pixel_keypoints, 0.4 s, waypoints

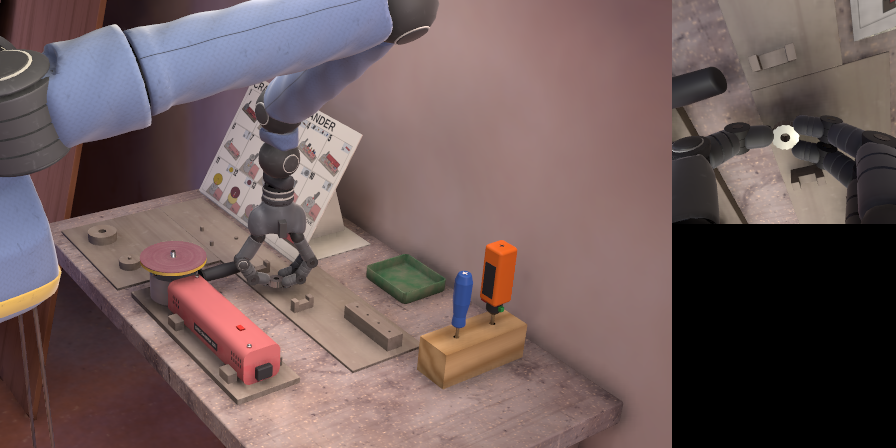R -119 114 2004, -5 90 44, 96 -7 27, 19, tips 0 -22 158, 15 19 159, -15 20 160. Base. Camera 1026, 5 -89 -45

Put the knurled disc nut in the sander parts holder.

R439518503426601503448597504t500499500i500501500m500501500 B500500501
